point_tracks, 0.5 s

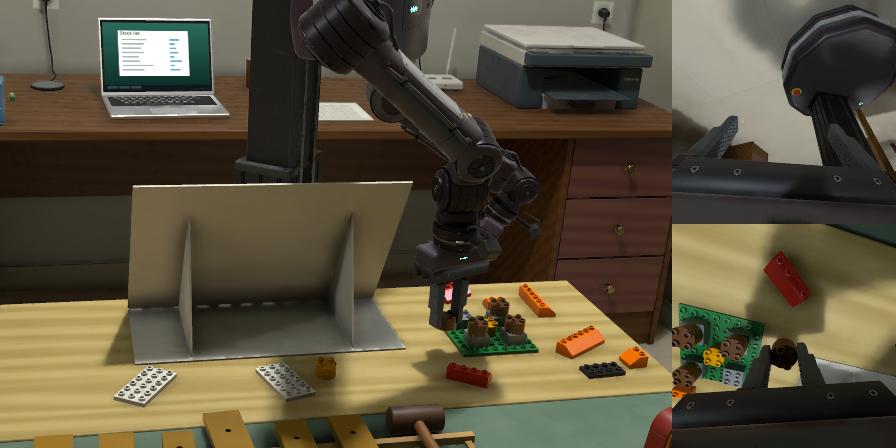R 170 143 1577, -6 94 34, -83 15 -54, 30. L 280 80 2249, -55 78 28, -16 23 -96, 110. Base. Camera 1472, 6 -94 -34
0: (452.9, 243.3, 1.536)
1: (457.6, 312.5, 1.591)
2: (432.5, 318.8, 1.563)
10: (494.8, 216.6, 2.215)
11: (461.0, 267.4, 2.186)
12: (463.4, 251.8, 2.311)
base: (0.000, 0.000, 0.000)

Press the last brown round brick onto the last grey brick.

0: (476.6, 212.5, 1.609)
1: (471.8, 280.7, 1.658)
2: (464.0, 283.6, 1.645)
10: (495.2, 216.8, 2.216)
11: (461.3, 267.5, 2.187)
12: (463.7, 252.0, 2.312)
